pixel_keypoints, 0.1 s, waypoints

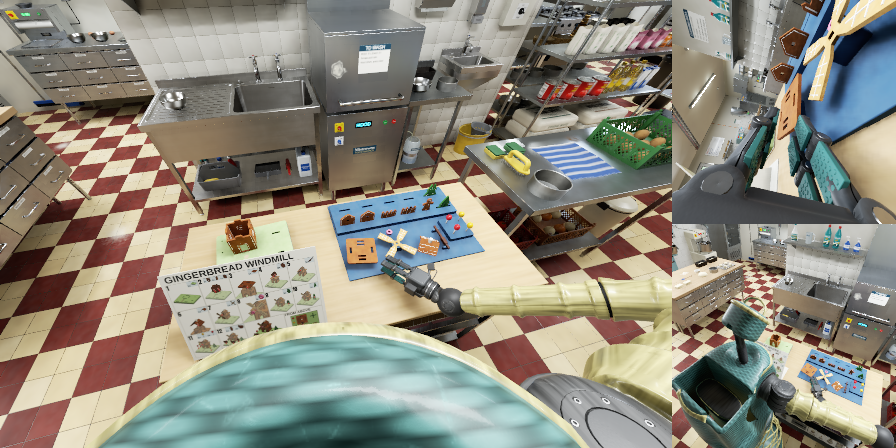R 192 149 870, -72 -40 56, 12 72 68, 24. Base. Head -5 50. Camera 1674, 0 -64 -77

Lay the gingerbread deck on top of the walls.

R575585523546553522546564522 B500500500 E503499
